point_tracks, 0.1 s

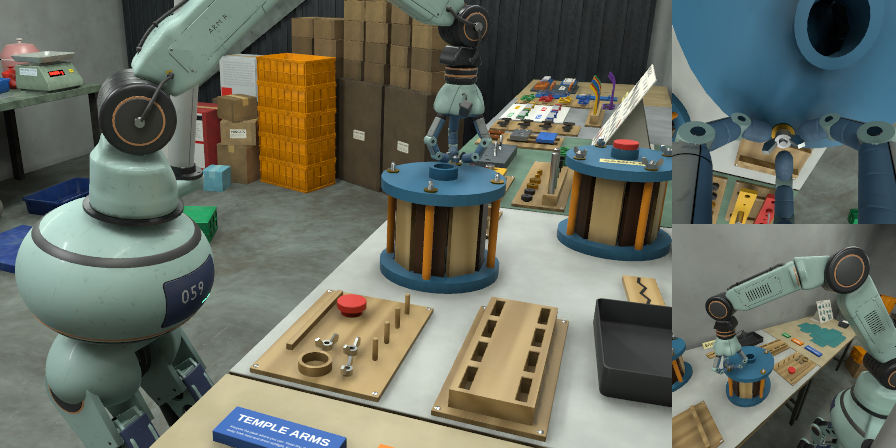R 231 -123 1326, -1 94 33, -84 -18 50, 29, tips 0 -22 133, 20 12 134, -19 11 133. Base. Camera 516, 0 -94 -33
0: (458.4, 97.2, 1.287)
1: (466.1, 161.3, 1.314)
2: (442.5, 157.8, 1.339)
3: (0.000, -0.022, 0.133)
4: (0.020, 0.012, 0.134)
5: (-0.019, 0.011, 0.133)
base: (0.000, 0.000, 0.000)

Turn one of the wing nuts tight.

0: (458.7, 97.3, 1.287)
1: (466.1, 160.6, 1.319)
2: (443.2, 158.6, 1.333)
3: (0.000, -0.018, 0.133)
4: (0.022, 0.012, 0.133)
5: (-0.014, 0.008, 0.133)
